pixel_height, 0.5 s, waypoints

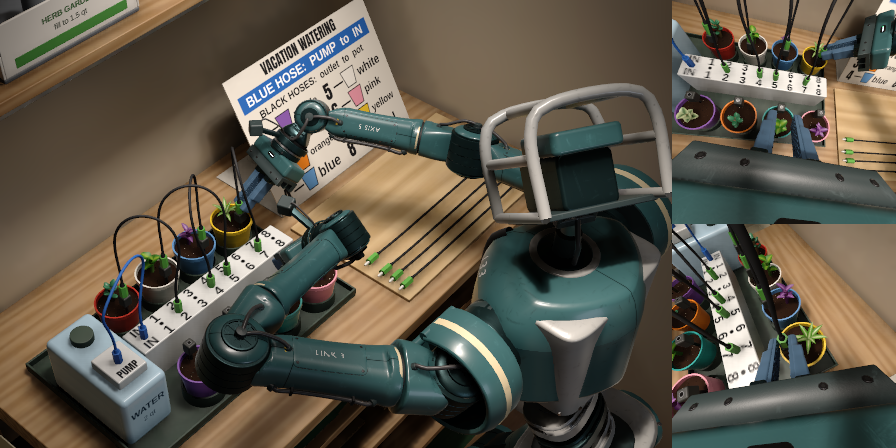R -164 1358 1473, -62 68 -39, -55 -2 83, 14. L -75 1278 1249, -46 74 49, 72 -1 69, 22. Base. Camera 1488, 0 69 72, 100 -1 0

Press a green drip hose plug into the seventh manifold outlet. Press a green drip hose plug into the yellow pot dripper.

R243202129500500499515 L285257209 B500500500
